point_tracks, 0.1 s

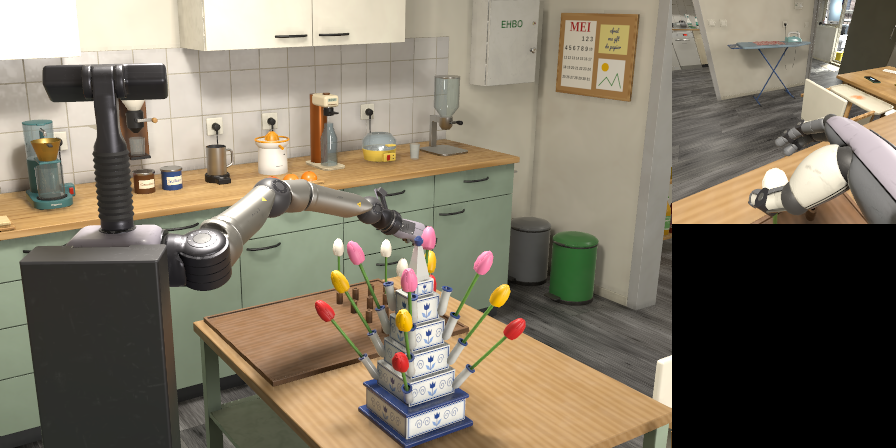R 220 46 2047, 24 47 85, 95 9 -32, 50, tips 13 8 105, 20 70 106, 5 71 106, -8 34 55. Base. Camera 833, -1 -96 -28
0: (410.9, 218.7, 1.945)
1: (405.2, 239.0, 2.058)
2: (431.1, 241.4, 2.036)
3: (0.013, 0.008, 0.105)
4: (0.020, 0.070, 0.106)
5: (0.005, 0.071, 0.106)
6: (-0.008, 0.034, 0.055)
base: (0.000, 0.000, 0.000)

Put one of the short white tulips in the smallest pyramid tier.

0: (410.8, 220.1, 1.946)
1: (405.3, 240.3, 2.059)
2: (430.7, 242.7, 2.037)
3: (0.013, 0.009, 0.105)
4: (0.020, 0.068, 0.106)
5: (0.005, 0.068, 0.106)
6: (-0.008, 0.033, 0.055)
